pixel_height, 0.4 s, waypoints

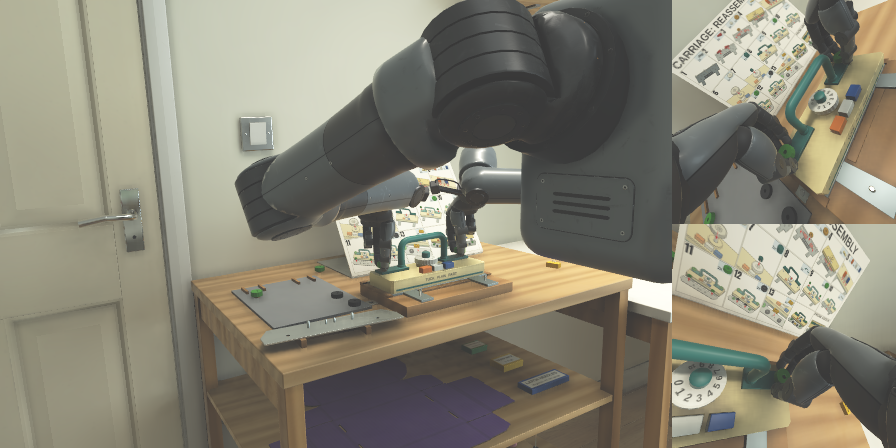R 268 277 1154, 1 100 0, -1 0 100, 22, tips 17 27 124, 25 65 125, 6 66 125, -13 41 58. L 88 276 1056, -1 100 0, -4 0 -100, 21, tips 18 -27 124, 25 -65 124, 6 -66 124, -13 -41 57. Base. Camera 356, -1 18 98, 100 4 0

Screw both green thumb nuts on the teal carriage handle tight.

R458247078499402501502t500500499i500501500m500501500r500500499 L383260080502402500499t500499500i500501500m500500500r500500500 B500500501
